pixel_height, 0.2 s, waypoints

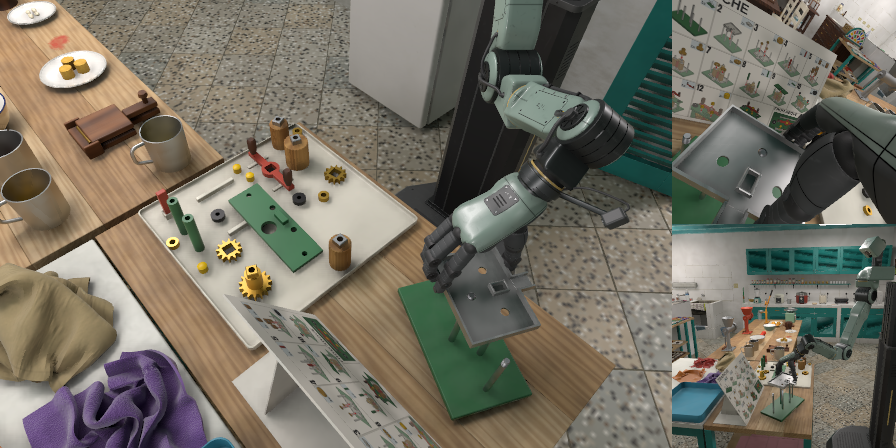R 219 629 394, 0 100 -7, -96 -2 -27, 108, tips 19 -8 149, 27 119 151, 5 119 150, -17 119 146. Base. Camera 823, 0 79 61, 100 0 0

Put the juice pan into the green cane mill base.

R474272194501499500485t500528503i500485502m500490501r500496501 B500500500
